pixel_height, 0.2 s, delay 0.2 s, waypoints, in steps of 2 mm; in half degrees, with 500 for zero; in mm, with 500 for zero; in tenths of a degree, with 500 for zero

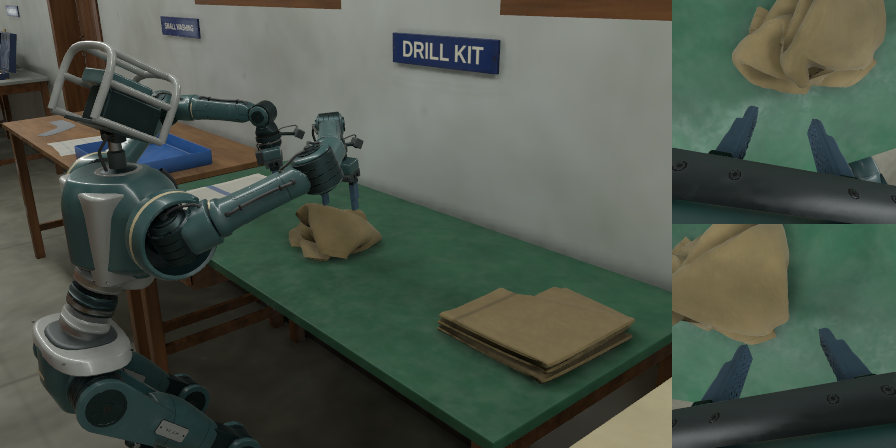R -10 555 1641, 8 99 14, 85 0 -53, 76. L -173 557 1794, 17 99 1, 8 0 -100, 57. Base. Camera 1519, -1 35 94, 100 4 0

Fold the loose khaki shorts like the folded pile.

R345219455496515502495 L286209450500495503492 B499500500
